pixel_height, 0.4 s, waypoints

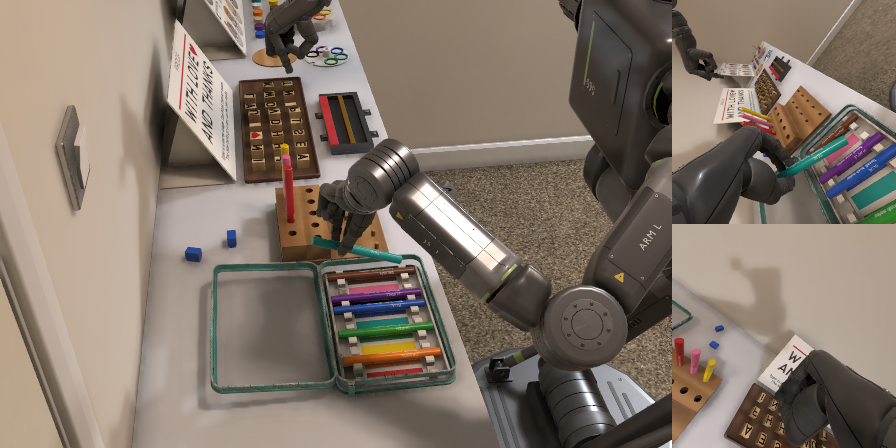R -91 599 1264, 0 100 0, -99 0 -13, 0, tips 21 44 80, 18 47 124, 6 44 75, -10 40 67, -22 39 60. L 5 721 900, -27 96 -4, 13 0 -99, 9, tips 14 -35 125, 24 -58 126, 6 -59 125, -10 -43 56, -22 -41 51. Base. Camera 851, -1 61 80, 100 1 0

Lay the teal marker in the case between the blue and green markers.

R288065252500500502500t501501500i500501500m500500500r500500501l500500501 L363292070505499467491t501490497i499506498m500504499r500500500l501501502 B500500500
